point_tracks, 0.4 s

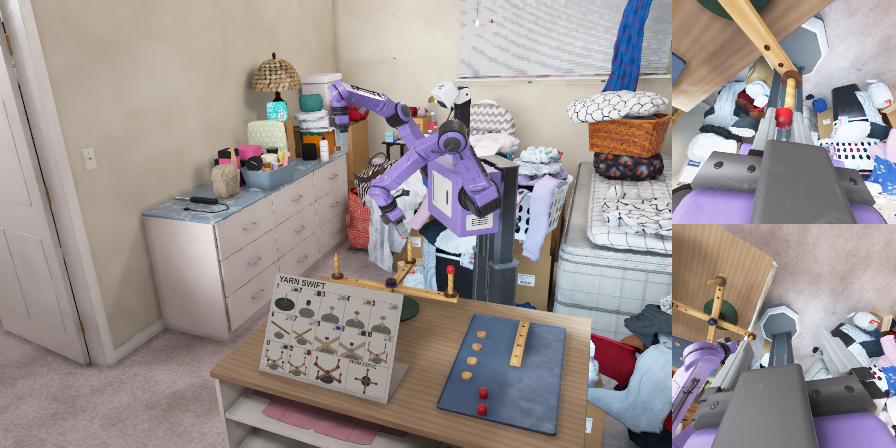R 24 -312 2100, 6 94 35, -20 -33 92, 94. L 258 36 2016, 47 77 43, -33 -31 89, 25. Base. Camera 1770, -6 -94 -34
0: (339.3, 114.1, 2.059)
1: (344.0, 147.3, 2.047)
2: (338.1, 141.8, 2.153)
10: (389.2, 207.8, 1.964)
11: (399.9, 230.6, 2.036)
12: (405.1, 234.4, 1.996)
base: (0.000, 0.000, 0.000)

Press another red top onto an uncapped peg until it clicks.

0: (339.4, 114.0, 2.059)
1: (344.2, 147.2, 2.048)
2: (338.3, 141.7, 2.153)
10: (393.9, 207.4, 1.982)
11: (405.0, 230.5, 2.049)
12: (408.8, 233.2, 2.020)
